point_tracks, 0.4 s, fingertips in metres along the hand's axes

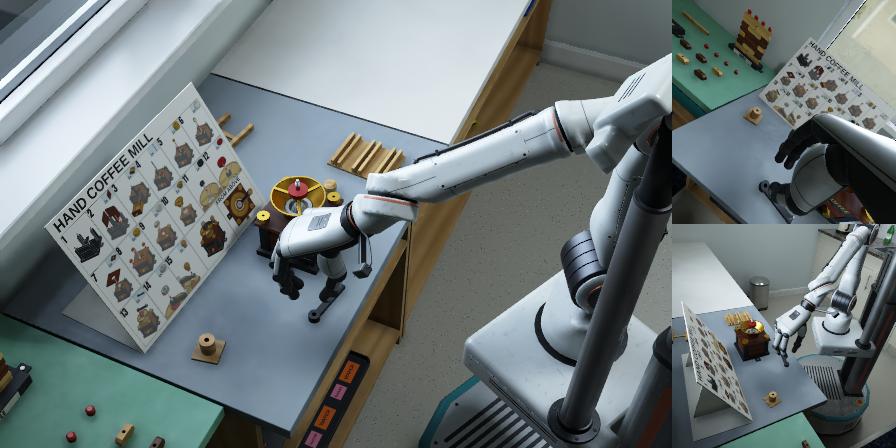R -46 117 1640, 0 67 74, -95 -22 20, 33, tips 22 39 177, 33 93 178, 9 93 178, -14 57 94, -30 55 85. Base. Camera 1389, -1 -67 -74
0: (307.6, 244.5, 1.551)
1: (323.4, 292.2, 1.634)
2: (294.9, 285.1, 1.645)
3 thumb: (0.022, 0.039, 0.177)
4 index: (0.033, 0.093, 0.178)
5 middle: (0.009, 0.093, 0.178)
6 ring: (-0.014, 0.057, 0.094)
7 little: (-0.030, 0.055, 0.085)
base: (0.000, 0.000, 0.000)

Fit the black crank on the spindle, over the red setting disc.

0: (307.9, 246.0, 1.553)
1: (323.4, 293.4, 1.637)
2: (295.3, 286.4, 1.648)
4 index: (0.033, 0.092, 0.178)
5 middle: (0.009, 0.094, 0.178)
6 ring: (-0.015, 0.057, 0.094)
